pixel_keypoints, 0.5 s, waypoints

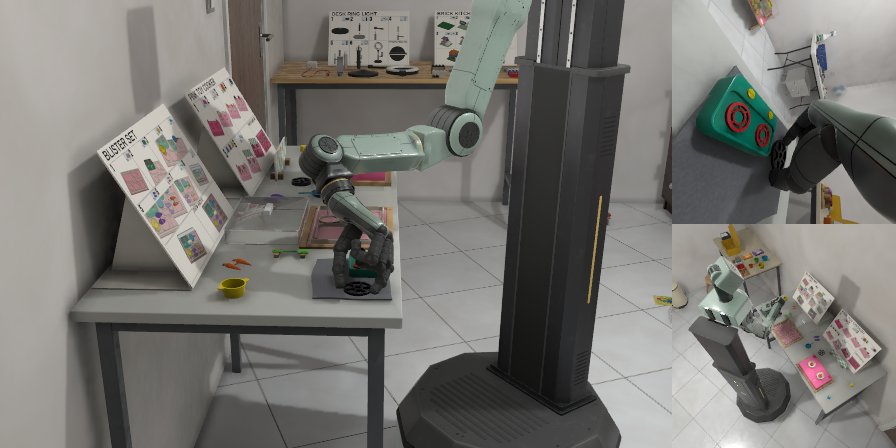R 41 108 1392, -21 94 -25, 93 12 -35, 29, tips 19 23 148, 19 90 150, 8 53 87, -13 48 77. Base. Camera 601, -1 -94 -35

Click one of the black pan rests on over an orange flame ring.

R534486498513575497530580500t501508499i501492499m500500492r500501494 B500500500
